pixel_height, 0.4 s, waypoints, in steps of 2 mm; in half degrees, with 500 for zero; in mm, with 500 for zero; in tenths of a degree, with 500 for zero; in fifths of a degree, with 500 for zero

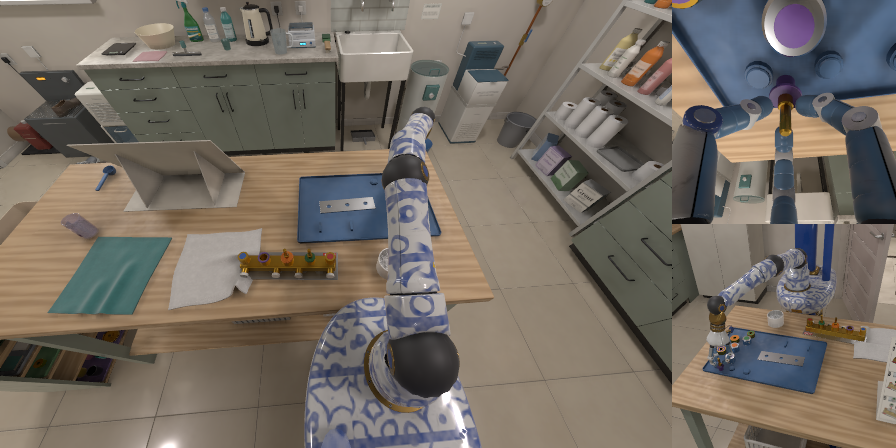R 270 650 744, 4 97 24, -81 -11 58, 25, tips 0 -20 146, 18 10 147, -18 10 147. Base. Head -4 54. Camera 1588, 0 81 59, 100 0 0

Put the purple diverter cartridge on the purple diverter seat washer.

R403168468501500500491t500504501i496498500m504498500 B500500500
